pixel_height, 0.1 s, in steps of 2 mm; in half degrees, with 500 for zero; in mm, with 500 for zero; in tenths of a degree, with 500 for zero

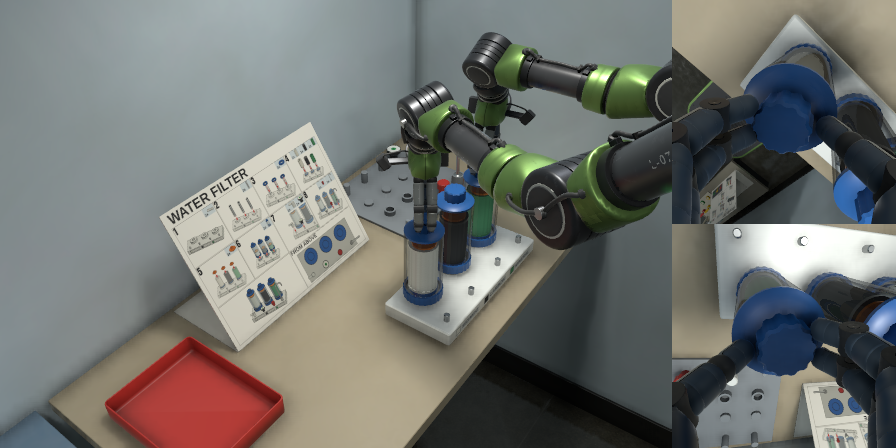R 253 749 1170, -10 98 -17, -46 -20 -86, 39, tips 0 -30 146, 12 26 147, -12 26 148. L 115 751 1002, -1 98 -20, 6 20 98, 40, tips 0 31 146, 12 -26 147, -12 -25 147. Base. Camera 1774, -4 60 80, 100 6 0

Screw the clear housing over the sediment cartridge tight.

R483164512499522500485t500507499i500500499m500500500 L423217511500523500485t500496500i500500499m500500500 B500500500
